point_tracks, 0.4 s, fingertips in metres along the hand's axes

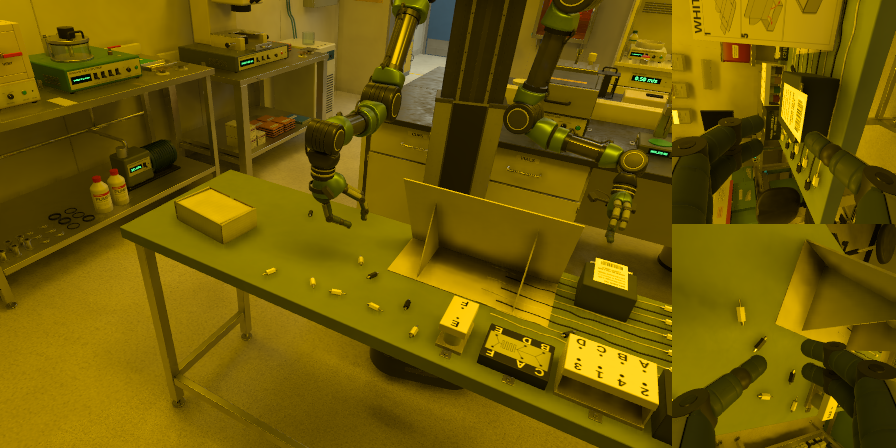R 48 -15 1174, 59 68 44, 81 -52 -28, 30, tips 0 -24 146, 12 23 147, -12 23 146. L 757 21 1234, -49 65 -58, 9 70 71, 36, tips 0 27 145, 12 -26 147, -12 -26 146. Base. Camera 1608, 4 -85 -52
0: (326.1, 184.0, 1.121)
1: (345.7, 222.2, 1.181)
2: (361.6, 212.2, 1.167)
3 thumb: (0.000, -0.024, 0.146)
4 index: (0.012, 0.023, 0.147)
5 middle: (-0.012, 0.023, 0.146)
10: (618.6, 203.2, 1.304)
11: (609.6, 237.7, 1.254)
12: (616.7, 223.5, 1.214)
13 thumb: (0.000, 0.027, 0.145)
14 index: (0.012, -0.026, 0.147)
15 middle: (-0.012, -0.026, 0.146)
base: (0.000, 0.000, 0.000)

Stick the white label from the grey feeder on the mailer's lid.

0: (326.1, 184.1, 1.120)
1: (345.7, 222.4, 1.181)
2: (361.8, 212.1, 1.167)
10: (621.1, 215.8, 1.301)
11: (613.3, 249.7, 1.245)
12: (620.7, 235.1, 1.207)
14 index: (0.012, -0.025, 0.147)
15 middle: (-0.012, -0.025, 0.146)
